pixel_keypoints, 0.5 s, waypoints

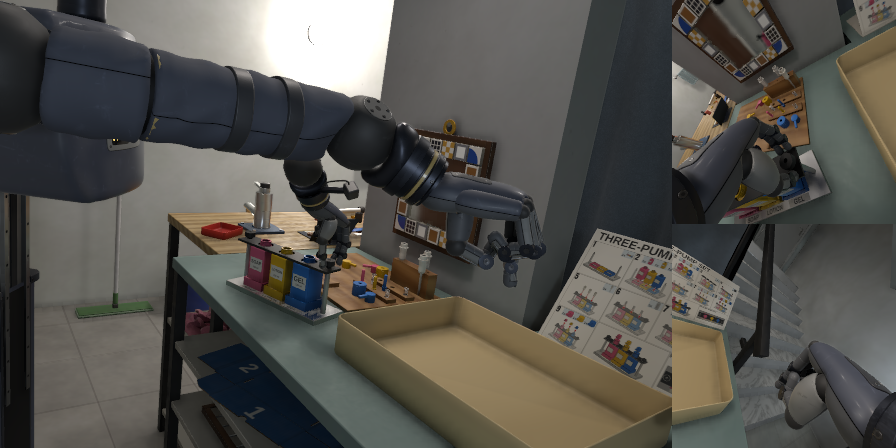R 185 57 579, 31 93 20, 95 -30 -12, 0, tips 21 44 80, 18 47 124, 6 44 75, -10 40 66, -22 39 60. L -13 75 1133, -12 97 22, -58 11 -81, 31, tips 15 -24 125, 24 -69 125, 6 -70 125, -10 -40 65, -22 -40 58. Base. Camera 456, 12 -97 -22

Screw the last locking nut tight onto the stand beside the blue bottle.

R641420499662583500680575500t500500500i500500500m500500500r500500500l500499500 L500468499492558493493547506t500500500i500501500m500500500r500500500l500500501 B500500500
